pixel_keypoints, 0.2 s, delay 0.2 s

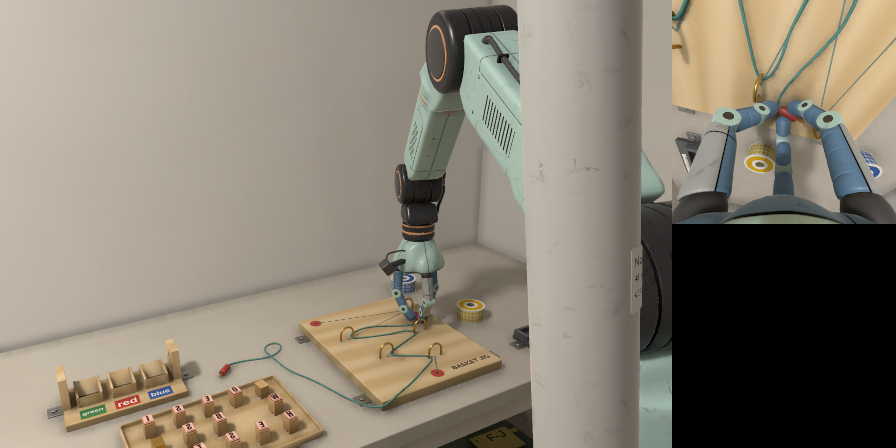R 158 169 1117, 4 97 25, -24 -24 94, 12, tips 0 -17 146, 12 6 149, -11 5 148. Base. Camera 548, -2 -95 -31

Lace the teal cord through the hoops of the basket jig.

R580539506583631512578625501t500500501i496498499m511499495
